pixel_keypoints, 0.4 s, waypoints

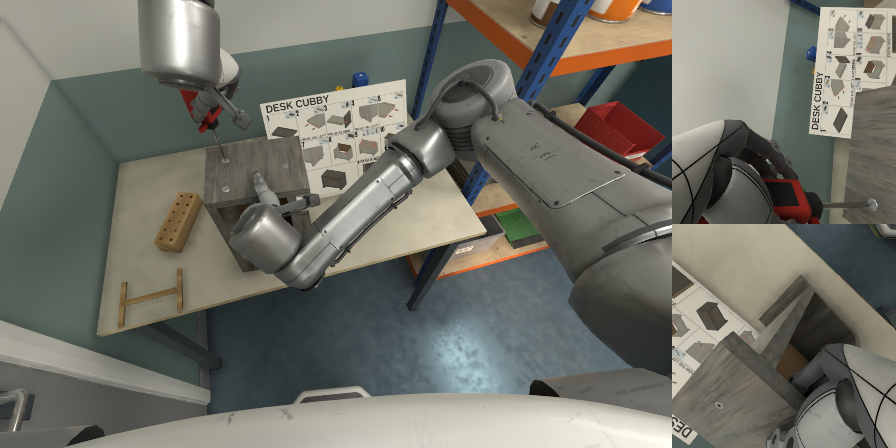R -158 -84 638, -35 -78 52, 0 56 83, 11, tips 16 35 134, 26 62 137, 6 63 136, -12 63 132. L -225 -206 549, -54 28 79, -33 80 -50, 35, tips 14 -24 133, 29 -75 135, 7 -75 135, -11 -76 131. Base. Head -5 56. Camera 1574, 0 -56 -83

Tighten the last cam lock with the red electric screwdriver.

R437506501421433508423442494t509556462i491461476m500483491r501490496 L390257503366336510379316496t510443470i492534486m499516494r499510497 B500500500
